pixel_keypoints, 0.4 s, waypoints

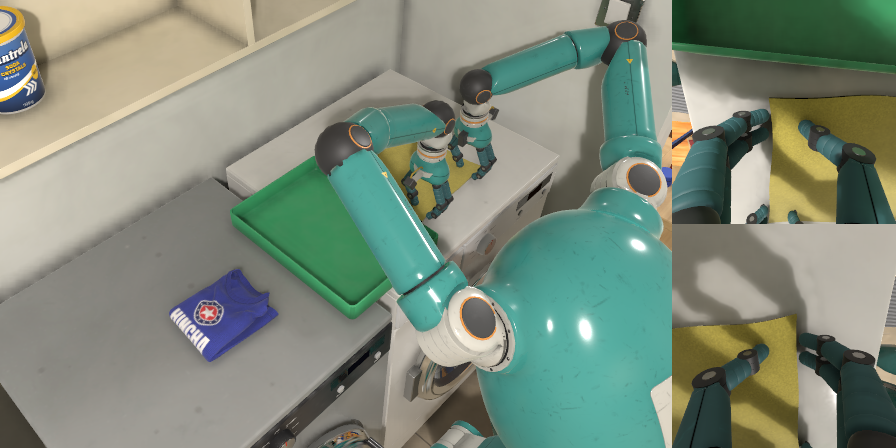R 312 -134 1486, 9 63 77, 73 49 -48, 33, tips 0 -25 146, 12 24 147, -12 24 147. L 194 -42 1399, 0 69 72, -74 -49 46, 32, tips 0 25 146, 12 -24 147, -12 -24 146. Base. Camera 1003, -1 -69 -72

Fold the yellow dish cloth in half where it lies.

R635358503623408501640421504t500499500i500501500m500501500 L592412503576463504597482501t500501500i500500500m500499500
